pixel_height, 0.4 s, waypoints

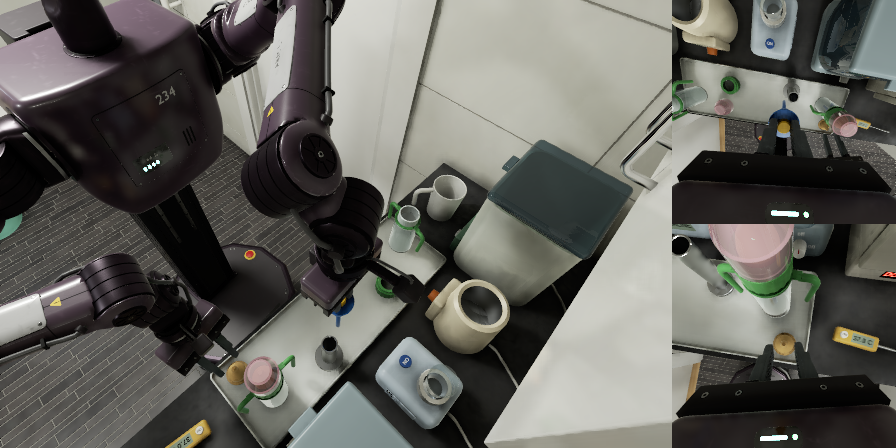R -192 692 156, 36 91 -22, -52 0 -86, 30. L 18 502 207, 0 100 0, -64 0 -77, 18. Base. Camera 775, 2 83 56, 100 -2 0

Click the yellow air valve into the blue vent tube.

R224360084 L385227282500518501482
